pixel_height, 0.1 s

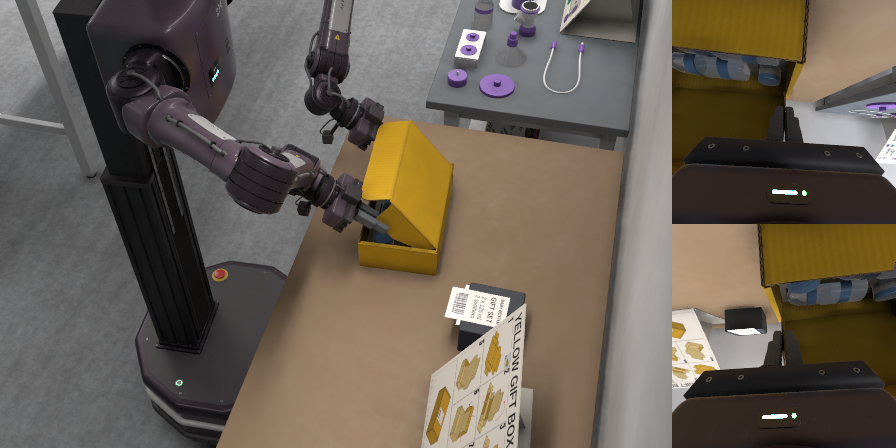R 19 1329 1184, 81 55 -18, 23 -1 97, 6. L 72 1329 1419, 81 55 -17, 20 1 98, 3. Base. Camera 1456, -4 74 67, 100 6 0

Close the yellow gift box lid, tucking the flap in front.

R382224125500500500512 L401145125500500501503 B500500500
